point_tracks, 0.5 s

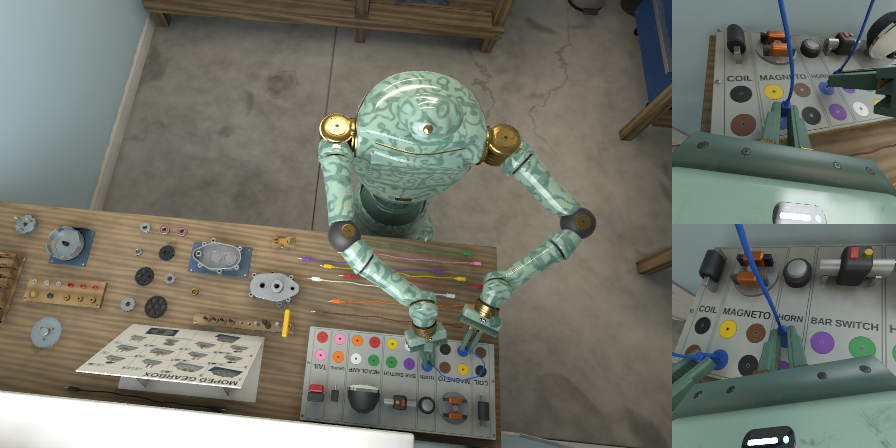R 274 409 1354, 17 88 44, -97 23 -9, 11. L 392 372 1372, -37 90 21, -90 -40 15, 11. Base. Camera 1477, 1 -34 -94
0: (424.2, 329.5, 1.302)
1: (432.6, 359.8, 1.356)
2: (422.7, 362.5, 1.353)
10: (483.1, 312.3, 1.347)
11: (460.7, 344.6, 1.374)
12: (470.4, 349.2, 1.370)
base: (0.000, 0.000, 0.000)

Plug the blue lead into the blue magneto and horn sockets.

0: (423.8, 329.6, 1.308)
1: (430.4, 360.3, 1.362)
2: (424.0, 362.0, 1.360)
10: (482.3, 312.8, 1.354)
11: (461.7, 345.7, 1.380)
12: (468.0, 348.7, 1.378)
